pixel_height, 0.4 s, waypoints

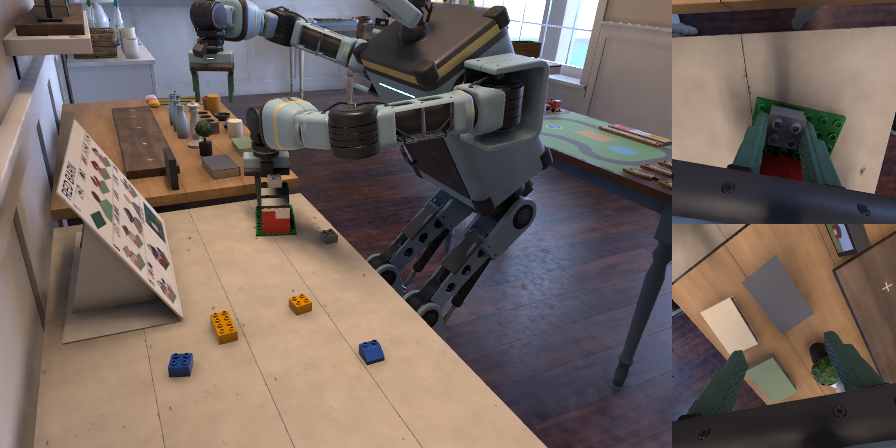R -323 318 1415, 0 100 -1, -100 0 -10, 77. L -161 529 1215, 0 100 1, 99 0 14, 30. Base. Camera 561, 1 44 90, 100 -3 0

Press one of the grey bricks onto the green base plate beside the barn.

R214097243 L267205015500500500470 B500500500
